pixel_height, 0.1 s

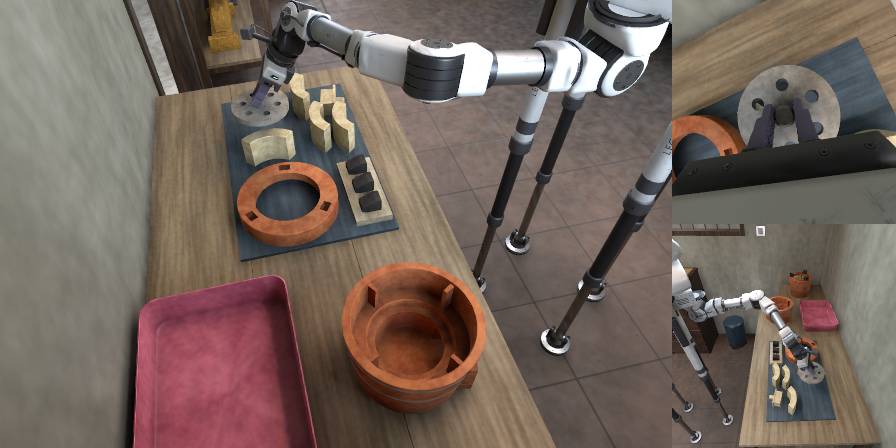R -223 686 989, -55 83 -1, -2 0 100, 25. Base. Camera 834, -4 76 65, 100 5 0

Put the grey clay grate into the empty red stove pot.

R264106158500495499475 B500500500
